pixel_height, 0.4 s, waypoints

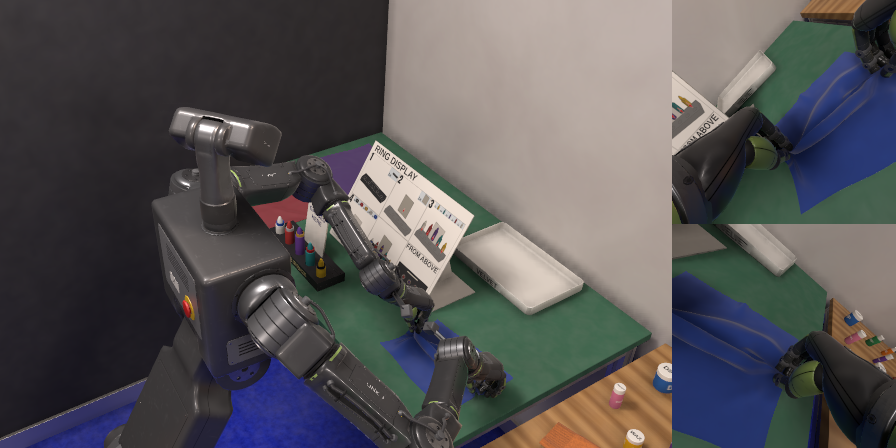R 328 1332 1196, -2 100 6, 83 -2 56, 0, tips 17 38 124, 21 54 125, 5 52 123, -13 55 122, -27 57 109. L 202 1303 1355, 1 100 3, -90 2 -43, 0, tips 9 -42 124, 19 -51 126, 4 -54 127, -12 -47 121, -27 -49 109. Base. Camera 1347, 0 59 81, 100 -1 0

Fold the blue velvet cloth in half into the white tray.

R476386017t501506498i500495498m500496498r500500500l500500500 L415327046t508475490i500515494m501510495r500500500l500500500 B500500500
